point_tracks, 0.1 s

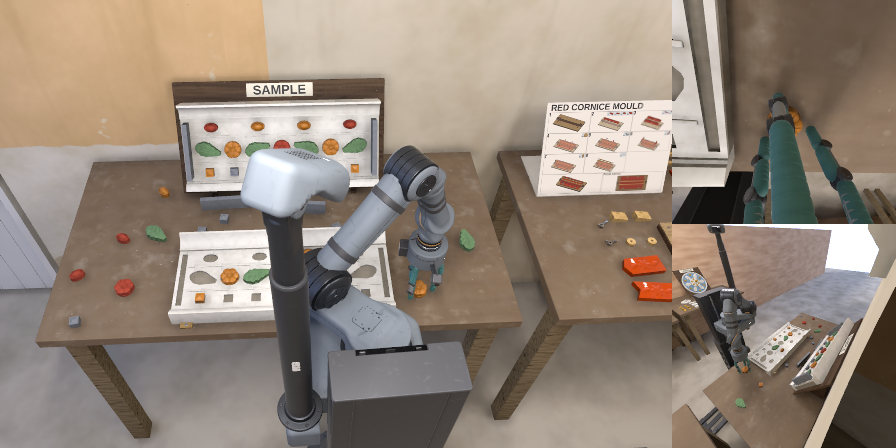R 231 172 1549, -2 64 76, 61 -60 52, 64. Base. Camera 1314, 2 -64 -76
0: (423.5, 259.1, 1.457)
1: (409.4, 294.7, 1.527)
2: (425.5, 274.8, 1.570)
base: (0.000, 0.000, 0.000)

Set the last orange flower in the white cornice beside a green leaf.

0: (423.5, 259.1, 1.457)
1: (411.6, 292.1, 1.532)
2: (423.3, 277.3, 1.565)
